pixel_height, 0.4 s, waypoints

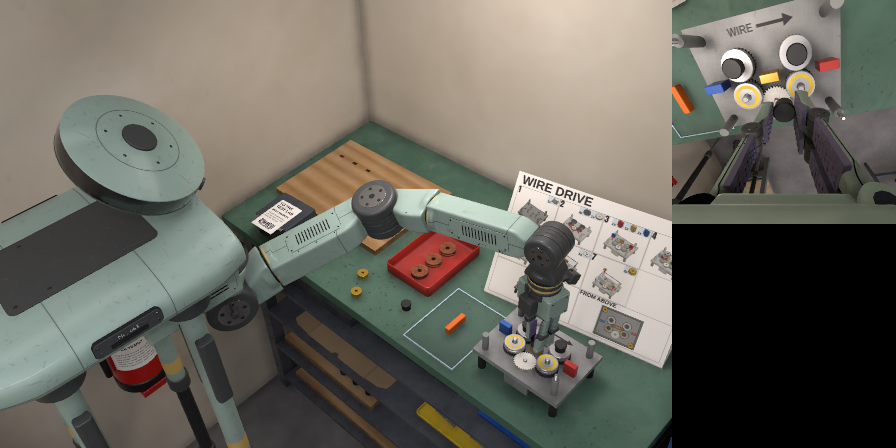R 278 1183 955, -1 100 0, 52 0 -86, 22. Camera 1335, -7 66 75, 99 10 0

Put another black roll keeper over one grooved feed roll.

R548346131500500498491
